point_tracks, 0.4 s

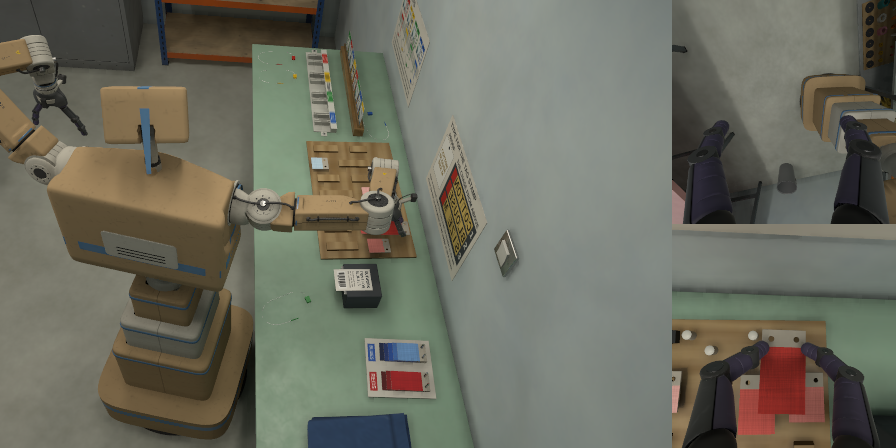R 221 5 1875, 36 53 77, 9 80 -59, 37, tips 0 -26 146, 0 28 147. L -844 -298 1709, -15 60 79, 98 22 2, 126, tips 0 75 146, 0 -74 147. Base. Camera 1528, 15 -60 -79
0: (390.7, 204.9, 1.783)
1: (399.6, 217.8, 1.892)
2: (402.3, 231.5, 1.858)
3: (0.000, -0.026, 0.146)
4: (0.000, 0.028, 0.147)
10: (48.6, 94.6, 1.615)
11: (82.2, 130.5, 1.710)
12: (35.0, 120.0, 1.708)
13: (0.000, 0.075, 0.146)
14: (0.000, -0.074, 0.147)
base: (0.000, 0.000, 0.000)

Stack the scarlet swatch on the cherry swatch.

0: (407.0, 228.5, 1.735)
1: (415.6, 242.4, 1.839)
2: (417.8, 253.1, 1.814)
3: (0.000, -0.013, 0.142)
4: (0.000, 0.007, 0.140)
10: (48.7, 94.6, 1.614)
11: (82.3, 130.5, 1.710)
12: (35.1, 120.0, 1.707)
